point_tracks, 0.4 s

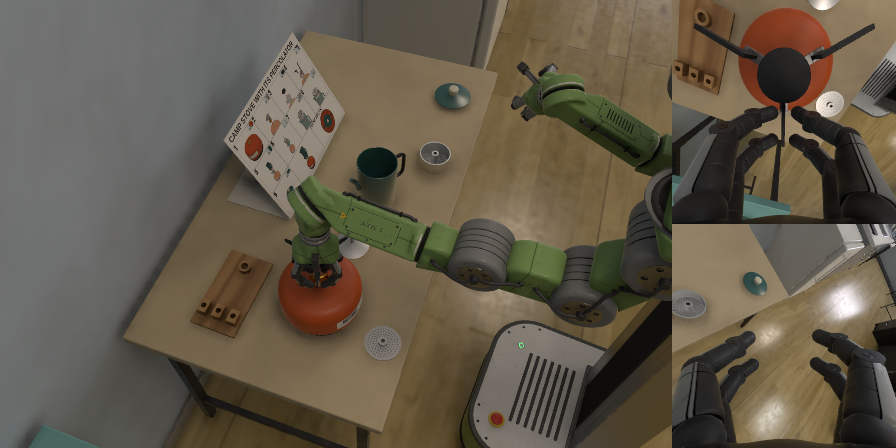R 470 -312 1470, 9 -24 97, 68 -70 -23, 63, tips 18 -39 147, 18 40 147, -18 39 146, -18 -39 146. L -39 110 1315, 1 59 81, 100 -2 0, 13, tips 19 15 146, 18 -14 146, -18 -14 146, -18 14 146. Base. Camera 1382, -3 -56 -83
0: (546.3, 92.8, 1.354)
1: (520.9, 103.8, 1.480)
2: (547.2, 77.7, 1.461)
3: (0.018, -0.039, 0.147)
4: (0.018, 0.040, 0.147)
5: (-0.018, 0.039, 0.146)
6: (-0.018, -0.039, 0.146)
10: (314.5, 242.7, 1.218)
11: (324.2, 274.8, 1.315)
12: (308.6, 275.0, 1.315)
13: (0.019, 0.015, 0.146)
14: (0.018, -0.014, 0.146)
15: (-0.018, -0.014, 0.146)
16: (-0.018, 0.014, 0.146)
base: (0.000, 0.000, 0.000)

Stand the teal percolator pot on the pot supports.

0: (532.2, 89.2, 1.345)
1: (503.1, 106.1, 1.468)
2: (529.1, 77.0, 1.457)
3: (0.018, -0.043, 0.147)
4: (0.018, 0.043, 0.147)
5: (-0.018, 0.042, 0.146)
6: (-0.018, -0.042, 0.146)
10: (321.6, 235.9, 1.180)
11: (329.6, 270.6, 1.276)
12: (312.2, 271.9, 1.273)
13: (0.018, 0.017, 0.146)
14: (0.018, -0.016, 0.146)
15: (-0.018, -0.016, 0.146)
16: (-0.018, 0.017, 0.146)
